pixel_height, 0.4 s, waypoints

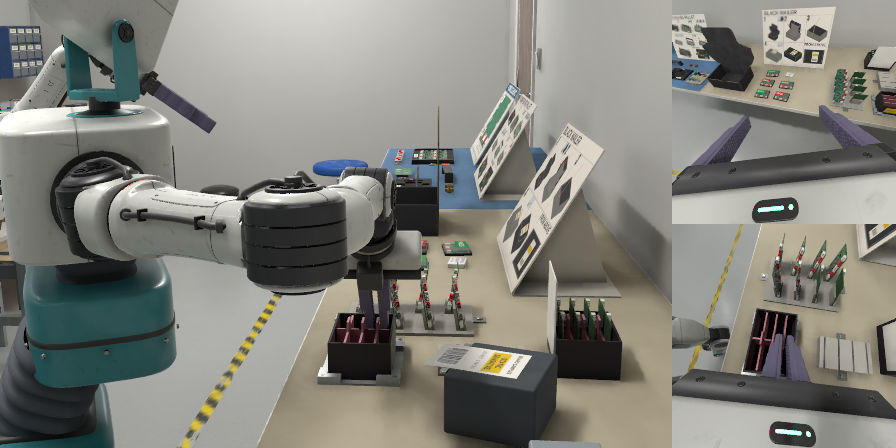R 49 399 1133, 7 81 58, 99 0 -12, 8. L -252 158 1570, 76 61 20, 26 0 -97, 128. Base. Camera 474, -1 22 97, 100 2 0

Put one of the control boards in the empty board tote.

R375283120500500501512 L202120316 B500500500
